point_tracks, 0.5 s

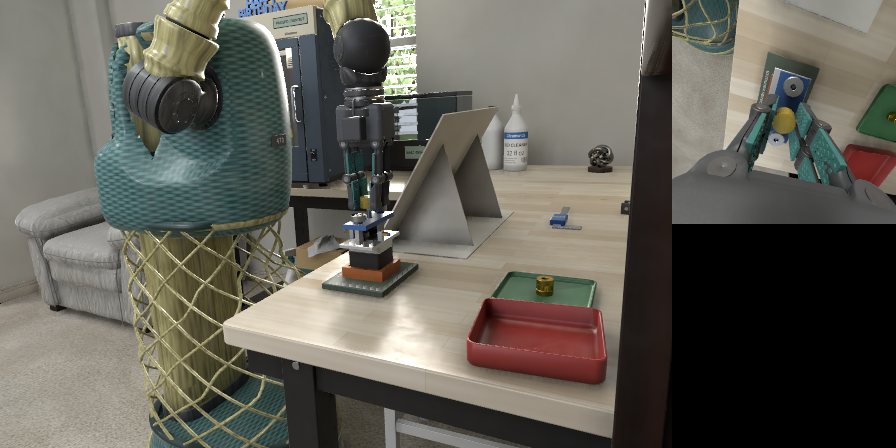R 54 -45 829, 6 97 23, 86 7 -50, 25. Camera 1054, -6 -97 -23
0: (364.5, 120.8, 0.801)
1: (355.5, 194.8, 0.840)
2: (380.3, 195.9, 0.817)

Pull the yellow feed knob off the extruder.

0: (365.2, 117.0, 0.799)
1: (362.8, 191.6, 0.832)
2: (373.9, 192.0, 0.822)
